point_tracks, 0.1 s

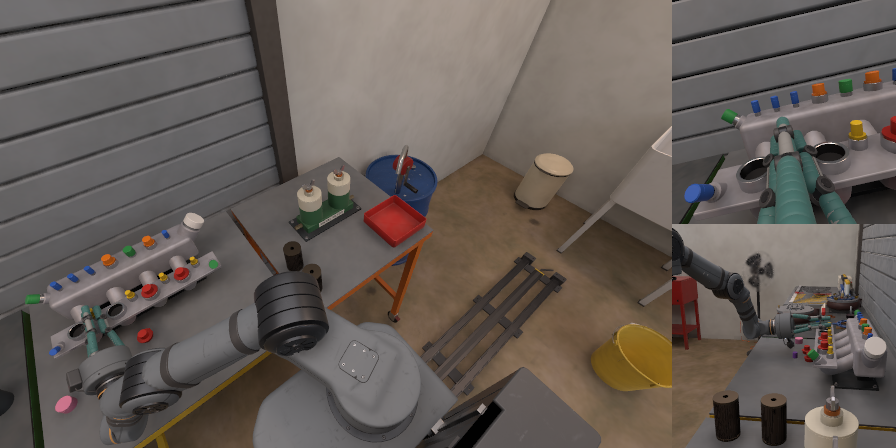R -638 230 771, -61 -67 42, 72 -69 -7, 14. Base. Camera 1711, 0 -65 -76
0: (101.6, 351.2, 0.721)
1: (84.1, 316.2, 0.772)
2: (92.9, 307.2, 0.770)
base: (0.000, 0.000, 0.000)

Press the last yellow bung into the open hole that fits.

0: (106.4, 353.2, 0.735)
1: (92.0, 317.5, 0.791)
2: (96.9, 312.3, 0.789)
base: (0.000, 0.000, 0.001)
